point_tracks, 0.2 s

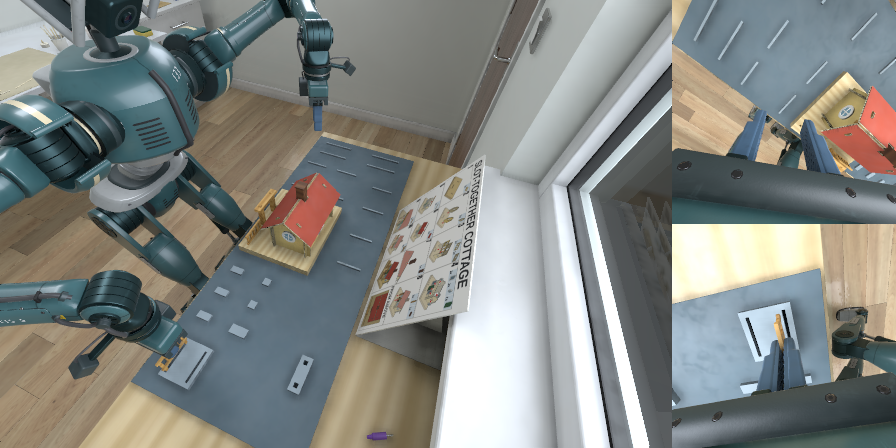R -320 240 575, -3 66 75, -93 -29 21, 3. L -51 -284 826, -4 66 75, 11 75 -65, 42. Base. Camera 679, 5 -65 -76
0: (139.9, 322.3, 0.485)
1: (173.2, 350.3, 0.573)
2: (163.4, 345.8, 0.578)
10: (316.0, 75.3, 0.735)
11: (317.1, 126.2, 0.806)
12: (315.7, 114.4, 0.846)
base: (0.000, 0.000, 0.000)

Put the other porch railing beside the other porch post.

0: (147.5, 316.0, 0.473)
1: (183.6, 349.1, 0.555)
2: (174.5, 346.6, 0.559)
10: (316.0, 75.4, 0.736)
11: (317.1, 126.2, 0.806)
12: (315.6, 114.4, 0.846)
